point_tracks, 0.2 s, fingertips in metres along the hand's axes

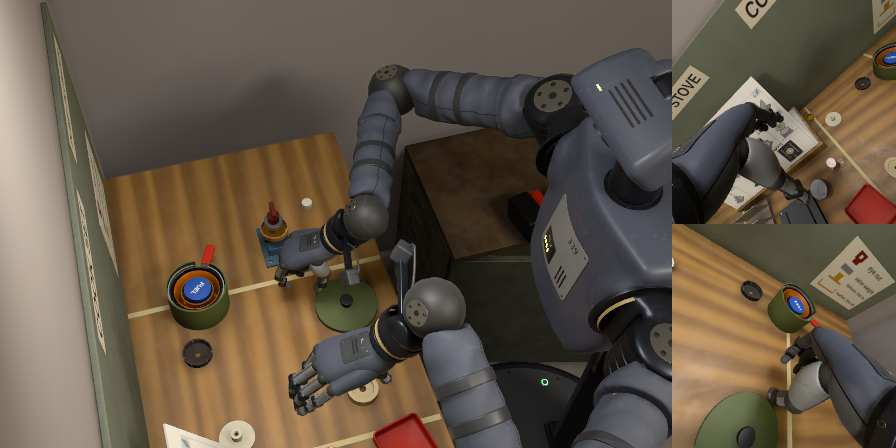R -61 109 1596, -2 59 81, -100 -7 3, 24, tips 15 19 124, 15 74 126, 6 43 74, -10 40 66, -22 39 60. L 8 212 1202, 0 59 81, 99 -10 8, 96, tips 15 12 123, 21 -106 124, 4 -106 125, -13 -107 122, -28 -104 102. Base. Camera 1425, 1 -59 -81
0: (300.1, 245.8, 1.499)
1: (313.2, 284.8, 1.596)
2: (288.6, 283.1, 1.597)
3 thumb: (0.015, 0.019, 0.124)
4 index: (0.015, 0.074, 0.126)
5 middle: (0.006, 0.043, 0.074)
6 ring: (-0.010, 0.040, 0.066)
7 little: (-0.022, 0.039, 0.060)
10: (341.9, 337.4, 1.105)
11: (383.7, 376.1, 1.207)
12: (297.9, 385.7, 1.198)
13 thumb: (0.015, 0.012, 0.123)
14 index: (0.021, -0.106, 0.124)
15 middle: (0.004, -0.106, 0.125)
16 ring: (-0.013, -0.107, 0.122)
17 little: (-0.028, -0.104, 0.102)
base: (0.000, 0.000, 0.000)

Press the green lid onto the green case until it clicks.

0: (326.2, 250.4, 1.509)
1: (338.5, 288.6, 1.605)
2: (313.9, 287.4, 1.606)
3 thumb: (0.016, 0.019, 0.124)
4 index: (0.015, 0.074, 0.125)
5 middle: (0.006, 0.043, 0.075)
7 little: (-0.021, 0.039, 0.060)
10: (342.0, 337.4, 1.105)
11: (383.7, 376.1, 1.207)
12: (297.9, 385.8, 1.198)
